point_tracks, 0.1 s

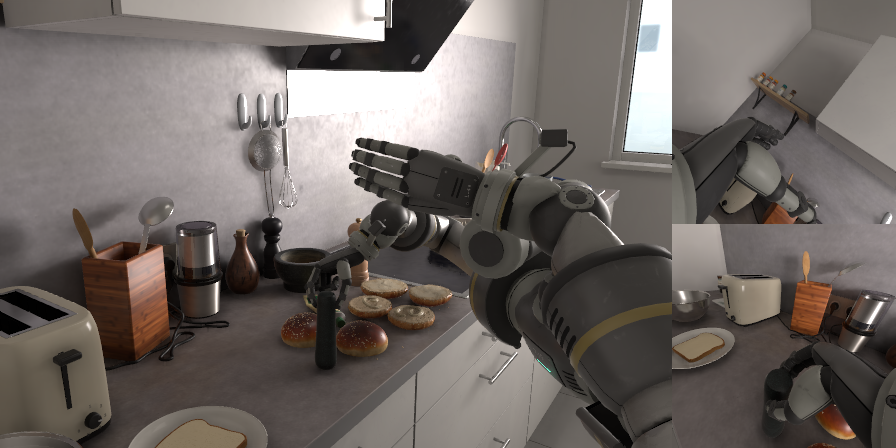R -18 146 1044, -14 94 -31, -97 -6 25, 29, tips 13 18 104, 20 59 105, 5 59 105, -8 34 51, -17 34 46. L 72 -77 650, -42 -27 87, 87 17 47, 81, tips 13 10 103, 18 -89 104, 3 -90 105, -11 -90 102, -24 -88 86. Camera 1443, 0 -97 -25
0: (334.4, 240.0, 1.082)
1: (338.3, 302.6, 1.038)
2: (313.0, 300.1, 1.050)
3: (0.013, 0.018, 0.104)
4: (0.020, 0.059, 0.105)
5: (0.005, 0.059, 0.105)
6: (-0.008, 0.034, 0.051)
7: (-0.017, 0.034, 0.046)
10: (460.8, 177.2, 0.546)
11: (431.6, 166.2, 0.673)
12: (360.6, 146.6, 0.626)
13: (0.013, 0.010, 0.103)
14: (0.018, -0.089, 0.104)
15: (0.003, -0.090, 0.105)
16: (-0.011, -0.090, 0.102)
17: (-0.024, -0.088, 0.086)

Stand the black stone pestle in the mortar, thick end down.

0: (334.4, 237.5, 1.080)
1: (334.5, 299.7, 1.039)
2: (316.7, 297.9, 1.047)
3: (0.015, 0.040, 0.098)
4: (0.019, 0.048, 0.102)
5: (0.005, 0.049, 0.101)
6: (-0.008, 0.034, 0.050)
7: (-0.017, 0.034, 0.044)
